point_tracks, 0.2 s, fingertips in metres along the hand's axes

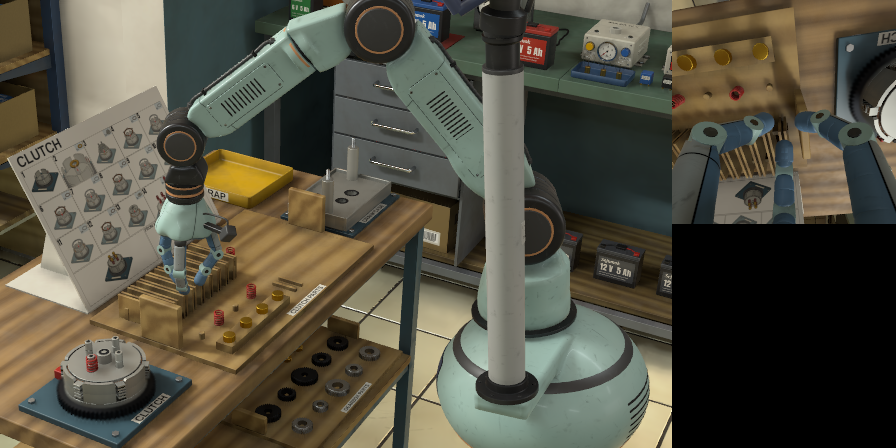R -242 90 1817, -4 89 46, -91 16 -37, 23, tips 0 -19 147, 18 10 147, -17 10 146. Base. Camera 1049, 3 -89 -46
0: (184.5, 212.7, 1.762)
1: (199.1, 276.3, 1.825)
2: (173.4, 280.9, 1.809)
3 thumb: (0.000, -0.019, 0.147)
4 index: (0.018, 0.010, 0.147)
5 middle: (-0.017, 0.010, 0.146)
base: (0.000, 0.000, 0.000)

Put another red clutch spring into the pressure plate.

0: (204.9, 212.1, 1.806)
1: (218.9, 274.0, 1.869)
2: (194.2, 278.6, 1.854)
